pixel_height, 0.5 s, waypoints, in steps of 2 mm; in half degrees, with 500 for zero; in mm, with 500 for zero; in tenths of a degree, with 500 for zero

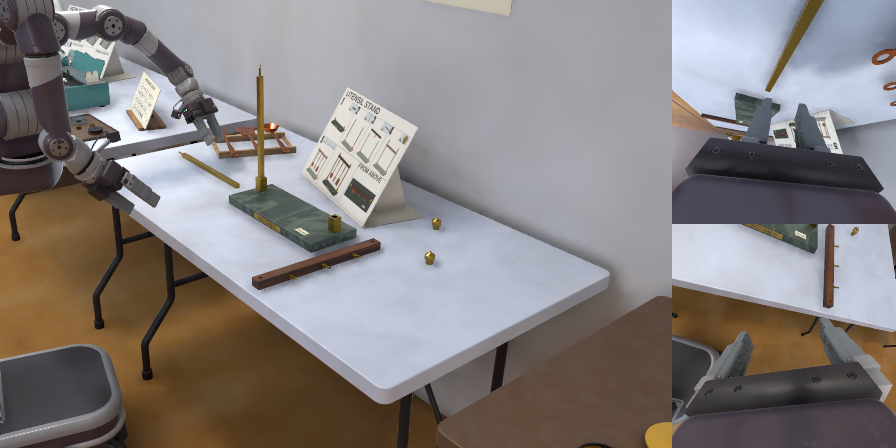R -417 687 1546, 65 71 28, 71 -44 -55, 94. L -346 748 2180, 49 78 -39, 61 1 79, 34. Base. Camera 1622, 1 42 91, 100 -3 0

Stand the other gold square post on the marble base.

R139202468500500500500 L204144421496527494500 B500500500
